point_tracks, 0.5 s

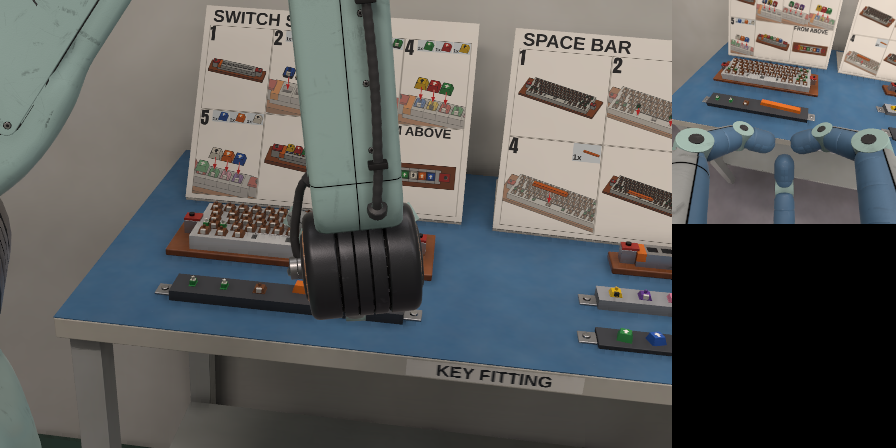R 15 22 855, -1 -1 100, 89 46 1, 16, tips 0 -17 132, 13 8 132, -13 8 132. Base. Camera 1387, 4 -90 -44
0: (354.4, 251.5, 0.735)
1: (333.7, 237.2, 0.854)
2: (367.4, 254.9, 0.855)
3: (0.000, -0.017, 0.132)
4: (0.013, 0.008, 0.132)
5: (-0.013, 0.008, 0.132)
base: (0.000, 0.000, 0.000)

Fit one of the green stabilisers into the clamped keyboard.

0: (345.8, 211.0, 0.825)
1: (283.2, 233.2, 0.927)
2: (314.6, 245.2, 0.937)
3: (0.000, -0.016, 0.133)
4: (0.013, 0.008, 0.133)
5: (-0.014, 0.008, 0.132)
